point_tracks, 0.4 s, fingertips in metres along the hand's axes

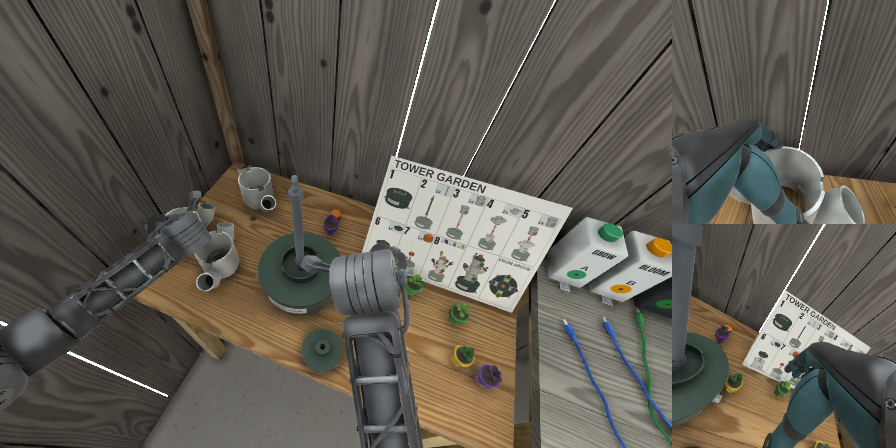R 67 112 584, -5 61 79, 52 -66 54, 96, tips 15 -12 123, 21 106 124, 4 106 125, -13 107 122. L -415 -2 824, -4 -1 100, 100 5 4, 93, tips 16 8 124, 22 -101 126, 4 -100 125, -13 -96 122. Base. Camera 779, 5 -61 -79
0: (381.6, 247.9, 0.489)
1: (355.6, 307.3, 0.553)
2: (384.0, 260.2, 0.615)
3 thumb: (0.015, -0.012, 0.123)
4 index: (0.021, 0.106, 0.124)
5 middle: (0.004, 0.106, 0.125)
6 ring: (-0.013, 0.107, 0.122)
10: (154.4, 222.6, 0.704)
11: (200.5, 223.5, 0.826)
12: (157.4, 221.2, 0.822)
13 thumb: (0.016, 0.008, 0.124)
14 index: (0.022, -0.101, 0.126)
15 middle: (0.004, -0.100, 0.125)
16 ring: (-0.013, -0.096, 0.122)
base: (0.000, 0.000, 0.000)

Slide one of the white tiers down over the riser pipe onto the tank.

0: (381.2, 247.7, 0.489)
1: (355.3, 307.0, 0.553)
2: (383.7, 260.0, 0.616)
10: (149.7, 188.0, 0.652)
11: (201.6, 200.0, 0.765)
12: (165.9, 191.0, 0.777)
13 thumb: (0.016, -0.022, 0.127)
14 index: (0.021, -0.084, 0.128)
15 middle: (0.004, -0.089, 0.125)
16 ring: (-0.013, -0.092, 0.123)
